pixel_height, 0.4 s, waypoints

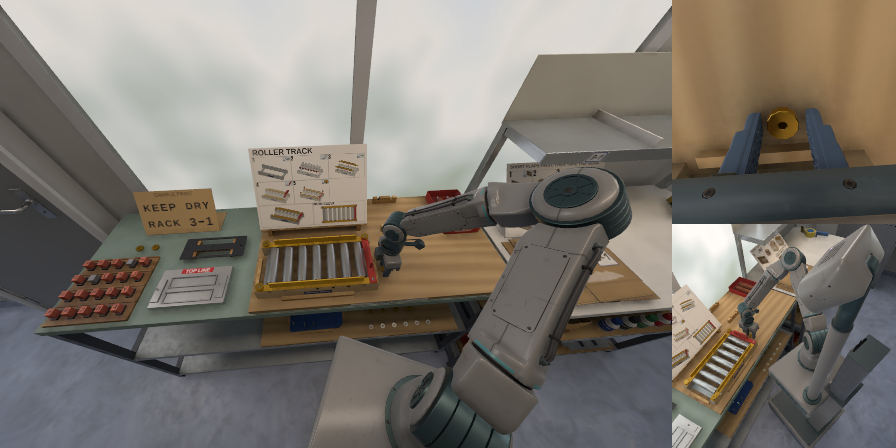R 173 701 417, 0 100 -1, 8 -1 -100, 36. Base. Head 18 48. Camera 734, 0 74 67, 100 0 0

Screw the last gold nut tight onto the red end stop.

R383268033501500500489 B500500500
